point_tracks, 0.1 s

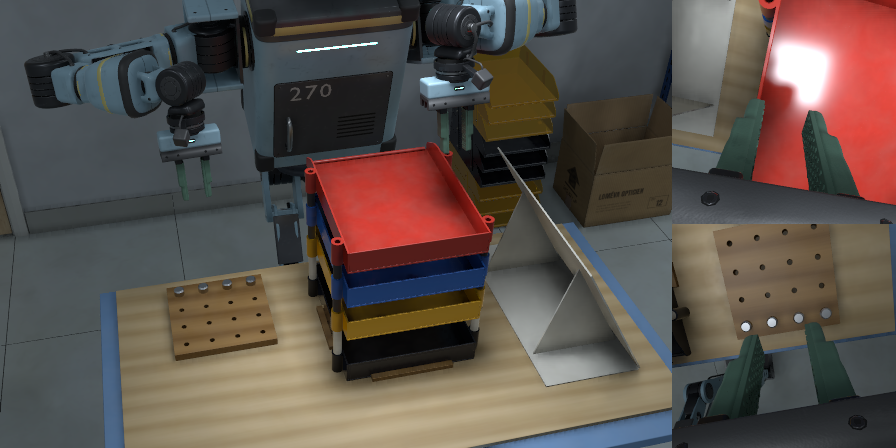R -264 -62 1653, 7 92 39, -96 17 -22, 32. L 211 -141 1545, 7 92 39, -97 15 -18, 30. Base. Camera 1240, 0 -80 -60
0: (186.7, 129.4, 1.606)
1: (209.0, 188.2, 1.659)
2: (181.9, 192.6, 1.647)
10: (453.3, 76.4, 1.499)
11: (441.2, 145.1, 1.540)
12: (467.9, 141.3, 1.550)
base: (0.000, 0.000, 0.000)

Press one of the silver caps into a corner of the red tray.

0: (188.0, 129.0, 1.606)
1: (210.1, 187.8, 1.659)
2: (182.9, 192.1, 1.647)
10: (454.7, 76.2, 1.499)
11: (442.4, 145.0, 1.541)
12: (469.0, 141.2, 1.550)
base: (0.000, 0.016, 0.000)
